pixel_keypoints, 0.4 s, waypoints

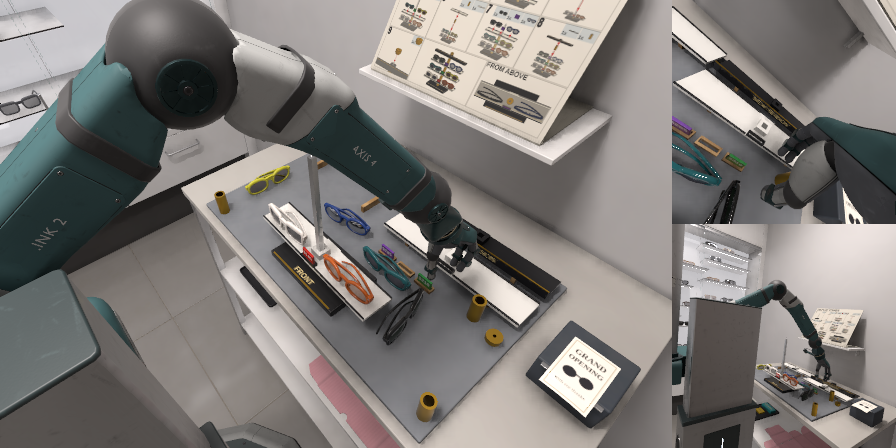R 204 82 736, -4 78 63, 86 -29 42, 46, tips 16 16 125, 21 77 126, 4 77 125. Base. Camera 712, -3 -70 -71

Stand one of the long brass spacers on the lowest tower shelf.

R615504525625597489638565497t500500500i500500500m500499500 B500500500
